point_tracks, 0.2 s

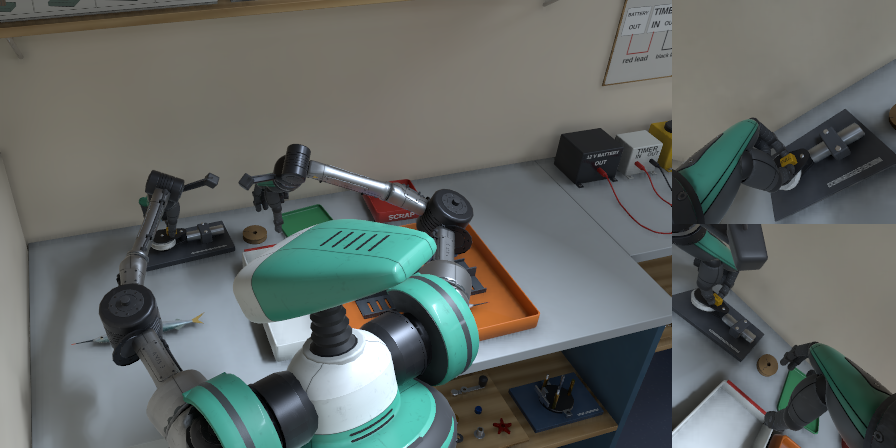R -148 -18 1678, -4 80 60, -47 -55 69, 72, tips 15 3 124, 24 90 125, 6 91 125, -10 40 66, -22 39 59. L -377 11 1707, -2 78 63, 41 58 -70, 2, tips 15 -35 124, 16 -59 125, 7 -45 63, -10 -43 56, -22 -42 51. Base. Camera 1113, 3 -80 -60
0: (267.9, 170.1, 1.606)
1: (277.3, 226.3, 1.646)
2: (260.6, 204.0, 1.711)
3: (0.015, 0.003, 0.124)
4: (0.024, 0.090, 0.125)
5: (0.006, 0.091, 0.125)
6: (-0.010, 0.040, 0.066)
7: (-0.022, 0.039, 0.059)
10: (163.0, 185.2, 1.631)
11: (170.7, 230.6, 1.699)
12: (168.3, 225.0, 1.714)
13: (0.015, -0.035, 0.124)
14: (0.016, -0.059, 0.125)
15: (0.007, -0.045, 0.063)
16: (-0.010, -0.043, 0.056)
17: (-0.022, -0.042, 0.051)
base: (0.000, 0.000, 0.000)

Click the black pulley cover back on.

0: (267.0, 169.8, 1.609)
1: (276.5, 226.0, 1.649)
2: (259.9, 203.8, 1.713)
7: (-0.022, 0.039, 0.060)
10: (162.8, 188.5, 1.640)
11: (170.2, 233.9, 1.707)
12: (168.0, 228.9, 1.721)
13: (0.017, -0.046, 0.121)
14: (0.018, -0.047, 0.121)
15: (0.006, -0.045, 0.063)
16: (-0.010, -0.043, 0.055)
17: (-0.021, -0.042, 0.051)
